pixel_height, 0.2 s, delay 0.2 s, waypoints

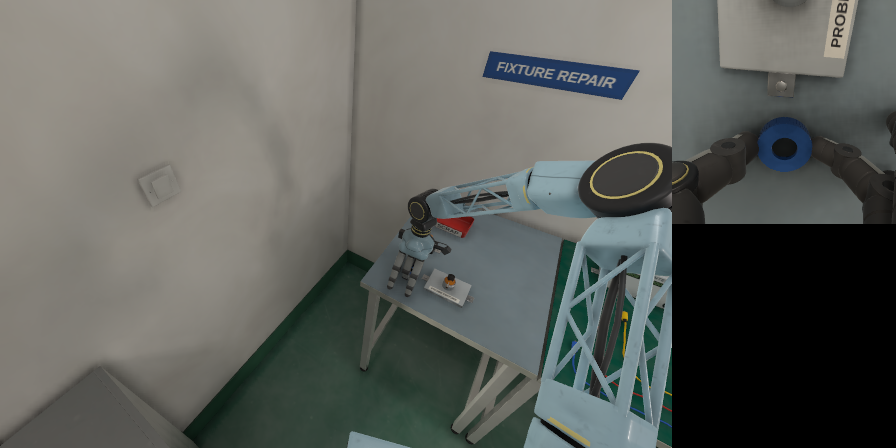R 263 814 677, 0 100 0, -54 0 -84, 43, tips 0 -34 175, 30 99 175, 0 33 178, -30 105 172. Camera 837, 0 67 74, 100 0 0

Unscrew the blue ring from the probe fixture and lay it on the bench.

R410267023500500500503t500498500i500500500m500501500r500500500
